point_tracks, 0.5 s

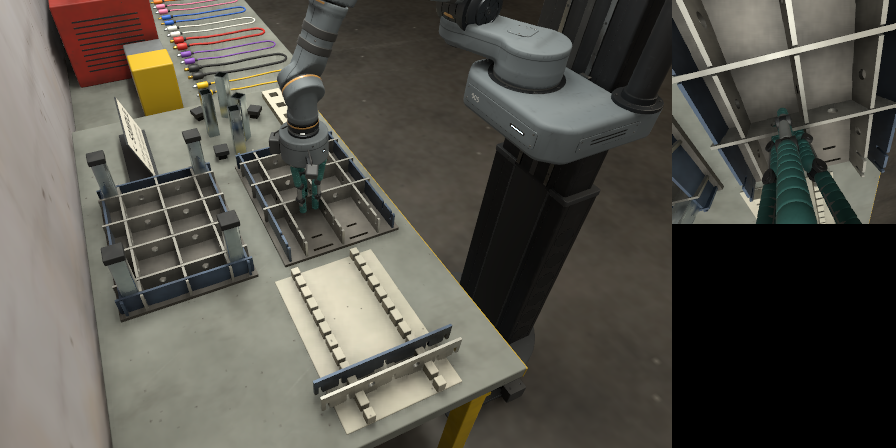R -65 -48 1131, 0 72 70, 58 -57 58, 19. Base. Camera 783, 0 -72 -70
0: (304.3, 160.1, 1.048)
1: (301.4, 206.9, 1.120)
2: (311.8, 197.5, 1.143)
base: (0.000, 0.000, 0.000)

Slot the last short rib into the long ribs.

0: (304.0, 151.9, 1.033)
1: (301.1, 199.9, 1.105)
2: (311.7, 190.6, 1.128)
